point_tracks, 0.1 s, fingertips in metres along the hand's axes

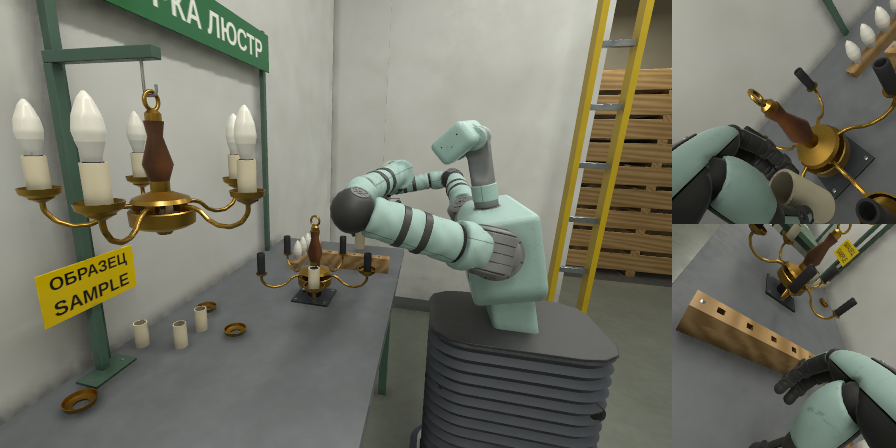R 154 32 1469, -2 97 24, -71 16 -69, 46, tips 13 10 105, 20 68 105, 5 68 106. L 71 25 991, -2 97 25, 96 9 -27, 24, tips 13 -20 104, 20 -56 105, 5 -57 105. Base. Camera 498, 2 -97 -24
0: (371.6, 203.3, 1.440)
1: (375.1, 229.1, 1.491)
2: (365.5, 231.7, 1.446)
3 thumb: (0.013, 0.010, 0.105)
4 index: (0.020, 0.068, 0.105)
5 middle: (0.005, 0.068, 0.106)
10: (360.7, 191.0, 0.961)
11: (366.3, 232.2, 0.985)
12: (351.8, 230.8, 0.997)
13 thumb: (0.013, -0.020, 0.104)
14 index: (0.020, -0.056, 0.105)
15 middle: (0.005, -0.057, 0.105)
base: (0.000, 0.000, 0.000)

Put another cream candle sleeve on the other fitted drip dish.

0: (371.6, 203.3, 1.439)
1: (375.1, 229.1, 1.491)
2: (365.5, 231.7, 1.446)
3 thumb: (0.012, 0.009, 0.105)
5 middle: (0.005, 0.069, 0.106)
10: (367.2, 192.8, 0.979)
11: (370.2, 232.8, 1.006)
12: (360.8, 231.9, 1.014)
13 thumb: (0.013, -0.031, 0.101)
14 index: (0.019, -0.051, 0.104)
15 middle: (0.005, -0.052, 0.104)
